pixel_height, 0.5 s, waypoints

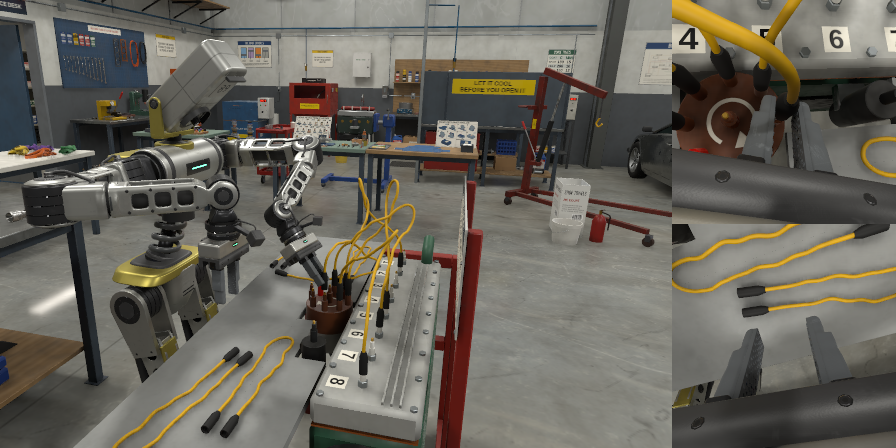R -214 413 890, 0 100 0, -33 0 -94, 39. L -29 498 1163, 57 76 -31, -49 0 -87, 16. Base. Camera 610, 0 28 96, 100 -2 0

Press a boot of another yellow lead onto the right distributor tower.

R226292197 L321286092500500500485 B500500500
